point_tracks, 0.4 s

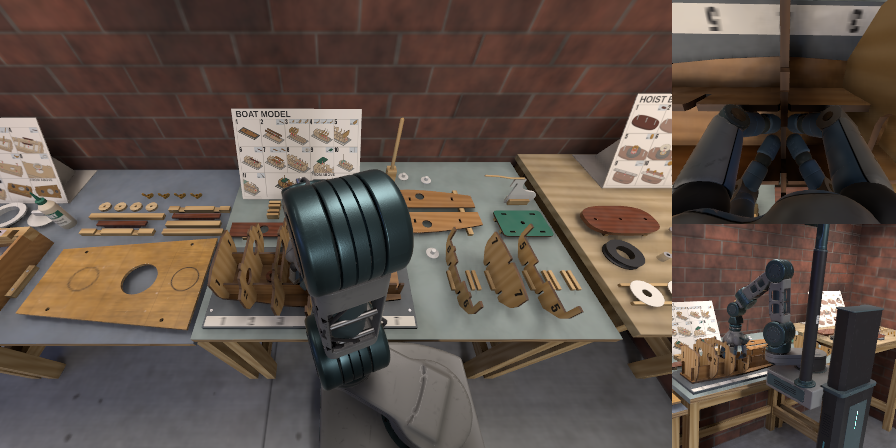R -67 132 725, -1 60 80, -71 -56 41, 16, tips 0 -18 155, 17 0 156, 0 17 157, -19 0 156. Base. Head 0 52. Camera 665, 0 -62 -78
0: (307.4, 248.1, 0.629)
1: (315.0, 275.6, 0.718)
2: (306.0, 267.2, 0.733)
3: (0.000, -0.018, 0.155)
4: (0.017, 0.000, 0.156)
5: (0.000, 0.017, 0.157)
6: (-0.019, 0.000, 0.156)
base: (0.000, 0.000, 0.000)
head: (0.001, 0.899)

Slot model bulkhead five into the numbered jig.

0: (306.6, 240.6, 0.605)
1: (315.0, 270.5, 0.693)
2: (304.7, 260.9, 0.709)
3: (0.000, -0.021, 0.156)
4: (0.019, 0.000, 0.156)
6: (-0.019, 0.000, 0.157)
